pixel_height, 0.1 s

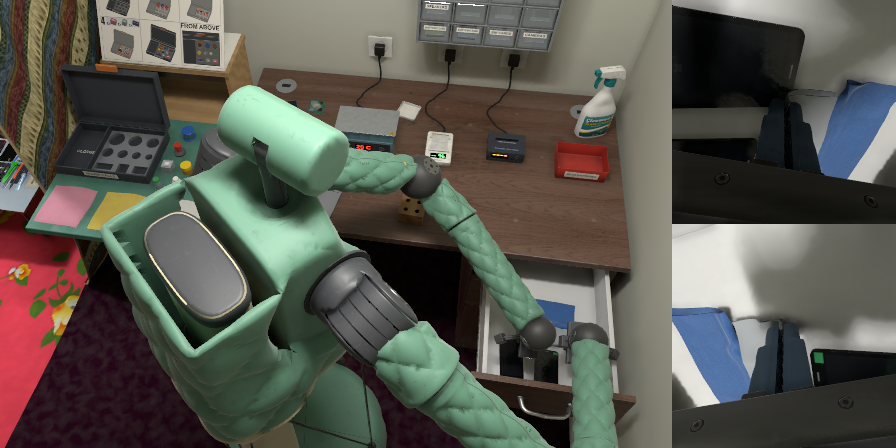R 579 1650 748, 6 93 35, -16 36 -92, 2. L 456 1650 769, 6 94 35, 16 -35 92, 3. Base. Camera 1673, -4 81 59, 100 5 0

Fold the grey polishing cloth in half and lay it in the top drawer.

R567347022499500500498 L522340022499500500502 B500500500
